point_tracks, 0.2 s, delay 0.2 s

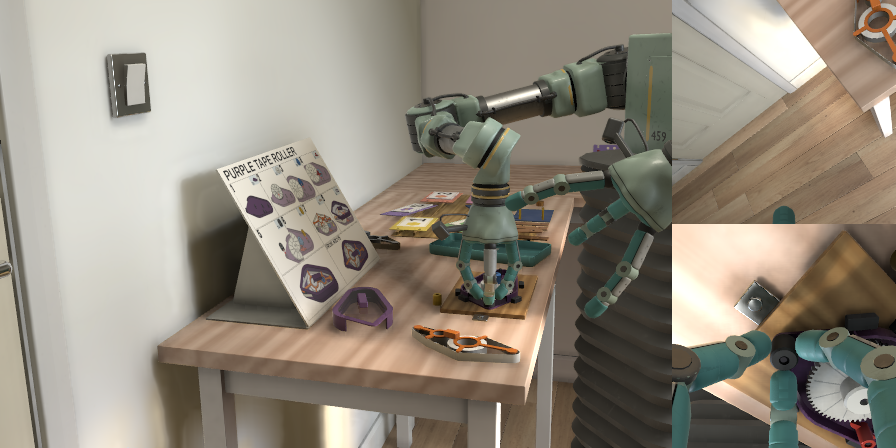R 249 111 1258, 3 97 24, 16 -24 96, 20, tips 0 -18 146, 15 8 147, -16 9 146. L 262 27 886, -68 57 46, 48 -14 87, 142, tips 0 82 147, 71 -41 147, -71 -41 147. Base. Camera 441, -4 -97 -23
0: (488.8, 219.8, 1.229)
1: (487.9, 295.4, 1.239)
2: (487.2, 287.5, 1.276)
3: (0.000, -0.018, 0.146)
4: (0.015, 0.008, 0.147)
5: (-0.016, 0.009, 0.146)
10: (653.9, 183.8, 0.831)
11: (577.5, 235.5, 0.957)
12: (546.5, 258.7, 0.816)
13: (0.000, 0.082, 0.147)
14: (0.071, -0.041, 0.147)
15: (-0.071, -0.041, 0.147)
base: (0.000, 0.000, 0.000)

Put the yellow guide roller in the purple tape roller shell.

0: (461.6, 197.2, 1.247)
1: (463.8, 273.3, 1.248)
2: (458.9, 263.7, 1.301)
3: (0.000, -0.024, 0.146)
4: (0.022, 0.012, 0.147)
5: (-0.022, 0.013, 0.146)
10: (654.0, 183.7, 0.831)
11: (577.6, 235.6, 0.957)
12: (546.6, 258.5, 0.816)
